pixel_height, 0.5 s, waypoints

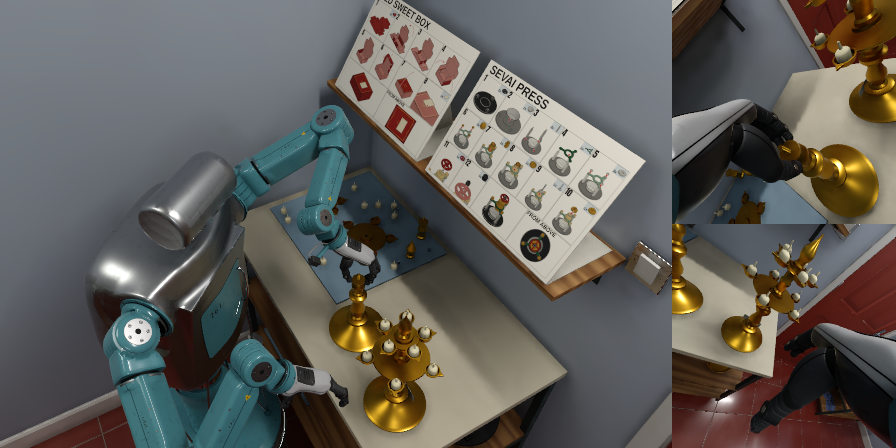R -55 1099 572, 0 100 0, 99 0 12, 96, tips 15 -12 123, 21 106 124, 4 106 125. L 51 1122 921, 0 100 0, -100 0 2, 29, tips 15 -24 125, 24 -69 125, 6 -68 126. Base. Camera 1347, 0 71 71, 100 1 0

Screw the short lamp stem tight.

R313400248 L358278224500581501483t501485496i499506499m500507497 B500500500
